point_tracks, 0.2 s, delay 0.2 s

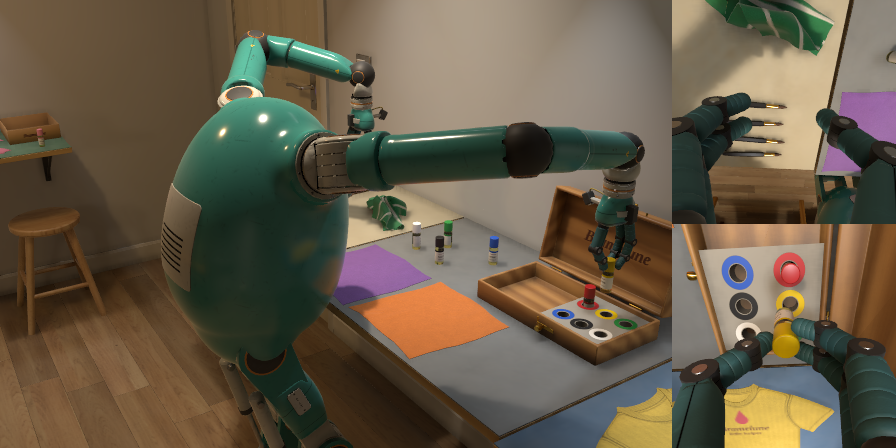R 554 77 1475, 3 92 38, 86 -22 46, 13, tips 0 -16 145, 12 14 146, -12 14 146. L 73 -179 2022, 2 92 38, 51 32 -80, 56, tips 0 37 145, 12 -36 146, -12 -36 146. Base. Camera 796, -2 -93 -37
0: (615.3, 205.6, 1.429)
1: (602.6, 262.8, 1.467)
2: (613.8, 258.9, 1.483)
3: (0.000, -0.016, 0.145)
4: (0.012, 0.014, 0.146)
5: (-0.012, 0.014, 0.146)
10: (360.8, 116.1, 1.977)
11: (368.5, 161.9, 1.992)
12: (353.9, 155.1, 2.053)
13: (0.000, 0.037, 0.145)
14: (0.012, -0.036, 0.146)
15: (-0.012, -0.036, 0.146)
base: (0.000, 0.000, 0.000)

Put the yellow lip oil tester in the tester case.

0: (615.8, 226.3, 1.448)
1: (605.8, 281.5, 1.489)
2: (612.5, 279.0, 1.498)
3: (0.000, -0.008, 0.142)
4: (0.012, 0.007, 0.144)
5: (-0.012, 0.007, 0.144)
10: (360.7, 116.0, 1.976)
11: (368.4, 161.8, 1.992)
12: (353.9, 155.1, 2.052)
13: (0.000, 0.036, 0.145)
